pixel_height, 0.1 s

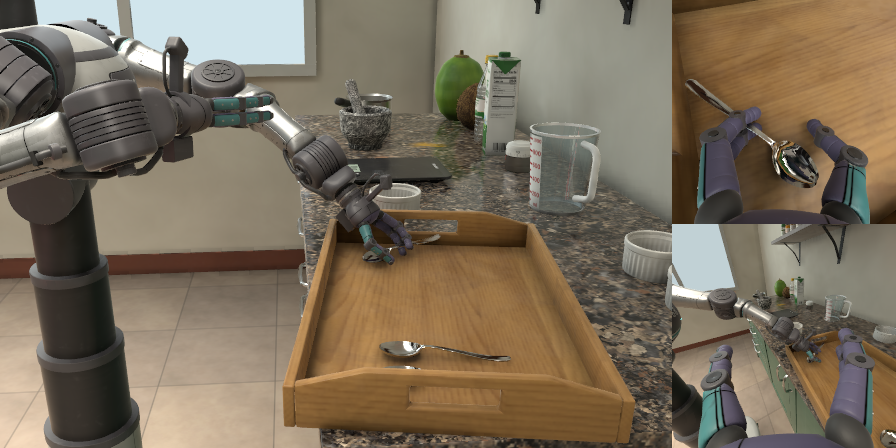R -118 119 696, 38 7 92, 93 -2 -38, 83, tips 0 -50 96, 8 49 97, -8 49 97. L 84 361 886, 64 67 -38, -52 0 -86, 37, tips 0 25 96, 8 -24 97, -8 -23 97. Camera 387, 0 34 94, 100 1 0

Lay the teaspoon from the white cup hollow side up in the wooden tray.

R222105267 L395250027500500500501t500500500i500500500m500500500
